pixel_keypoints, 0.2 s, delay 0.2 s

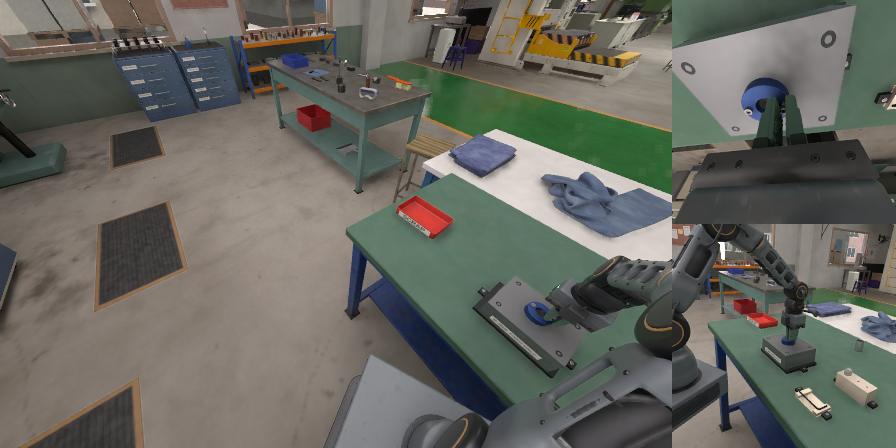R 555 235 566, 0 68 73, 57 61 -56, 8. Base. Camera 684, 0 -68 -73

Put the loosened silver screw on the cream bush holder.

R760603487715630485724640493 B500500500
